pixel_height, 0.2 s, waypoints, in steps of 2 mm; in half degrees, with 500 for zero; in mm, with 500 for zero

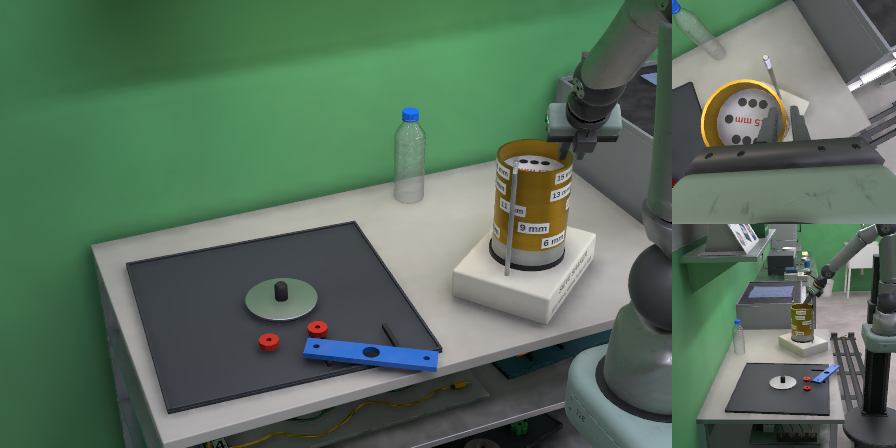R 381 775 1522, 1 82 57, 100 0 -3, 18. Camera 1761, -1 51 86, 100 2 0

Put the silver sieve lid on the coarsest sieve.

R566138505500500499500
